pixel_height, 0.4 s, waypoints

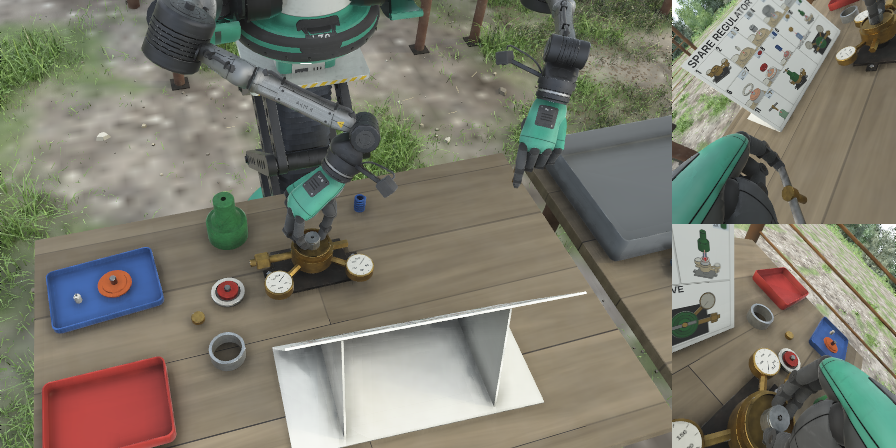R -10 891 719, -1 100 0, -86 0 -51, 18, tips 18 28 124, 23 63 125, 5 59 125, -10 43 55, -22 42 50. L 382 839 858, 0 100 1, 32 -1 95, 43, tips 15 -8 125, 15 -85 125, 6 -45 63, -10 -43 56, -22 -42 51. Base. Camera 982, 3 76 64, 100 -4 0

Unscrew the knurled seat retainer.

R311236090500474499485t495532487i498482493m500485493r500500500l501500501 L519167142500500500485t501487500i502512500m500500500r500500500l501501500 B500500500
